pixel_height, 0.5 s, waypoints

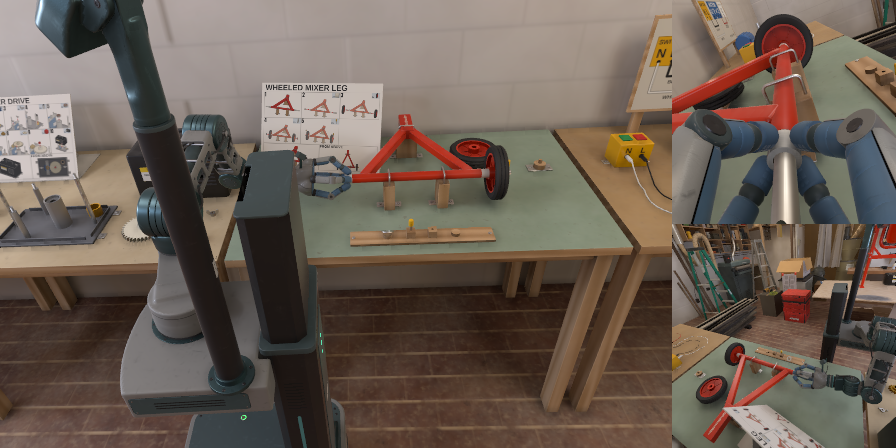R -20 774 1265, 99 11 1, -10 90 -42, 20, tips 0 -19 157, 20 0 157, 0 20 157, -19 0 157. Base. Camera 875, -4 60 80, 100 6 0

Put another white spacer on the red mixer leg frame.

R344178101500500500519t500487500i513500500m500513500r487500500
